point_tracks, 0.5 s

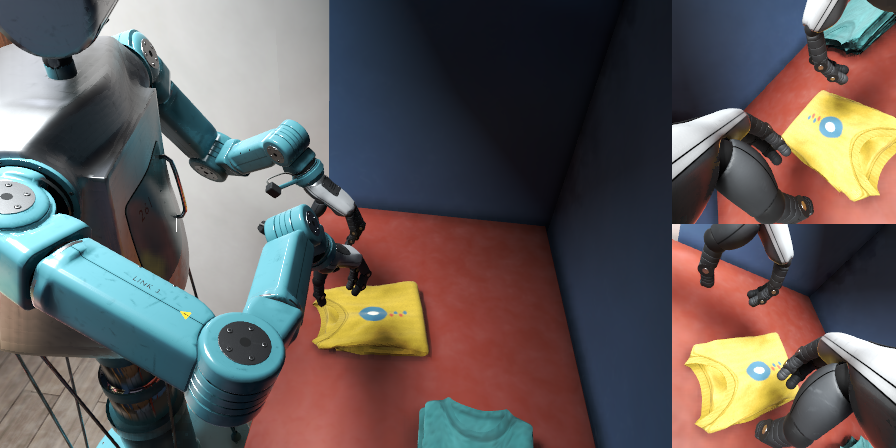R 3 126 996, -5 80 60, 82 -31 49, 51, tips 15 14 124, 21 80 125, 4 80 126. L -5 26 1120, -6 77 63, -98 -18 13, 52, tips 15 -13 124, 21 -80 125, 4 -80 126. Base. Camera 886, 1 -78 -63
0: (340.1, 240.7, 0.924)
1: (320.3, 299.1, 0.979)
2: (352.0, 284.5, 1.013)
3: (0.015, 0.014, 0.124)
4: (0.021, 0.080, 0.125)
5: (0.004, 0.080, 0.126)
10: (335.8, 188.5, 1.044)
11: (315.4, 232.6, 1.124)
12: (349.4, 239.0, 1.115)
13: (0.015, -0.013, 0.124)
14: (0.021, -0.080, 0.125)
15: (0.004, -0.080, 0.126)
base: (0.000, 0.000, 0.000)

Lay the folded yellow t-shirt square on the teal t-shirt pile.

0: (340.5, 241.4, 0.923)
1: (320.4, 299.8, 0.978)
2: (352.3, 285.0, 1.012)
3: (0.015, 0.013, 0.124)
10: (336.0, 188.9, 1.043)
11: (315.6, 233.0, 1.123)
12: (349.7, 239.4, 1.114)
base: (0.027, -0.074, 0.234)
